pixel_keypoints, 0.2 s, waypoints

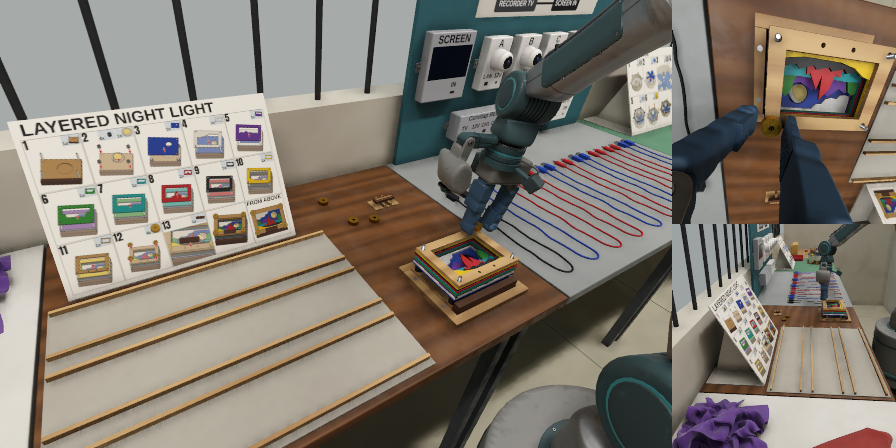R 262 3 733, -18 82 54, -93 4 -37, 33. Base. Camera 503, 5 -81 -59

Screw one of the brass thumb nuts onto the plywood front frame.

R656418502639498505630510480 B500500500
